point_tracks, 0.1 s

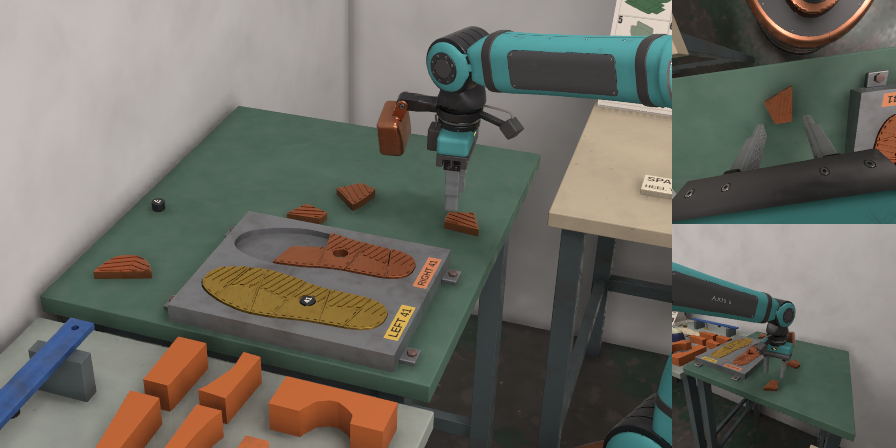R 185 -47 1746, 0 86 51, -26 50 -83, 52. Camera 930, -1 -85 -52
0: (458.0, 123.1, 1.685)
1: (457.9, 181.9, 1.776)
2: (449.9, 203.7, 1.717)

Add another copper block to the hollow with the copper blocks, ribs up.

0: (459.8, 132.6, 1.695)
1: (459.8, 190.1, 1.787)
2: (451.9, 212.4, 1.728)
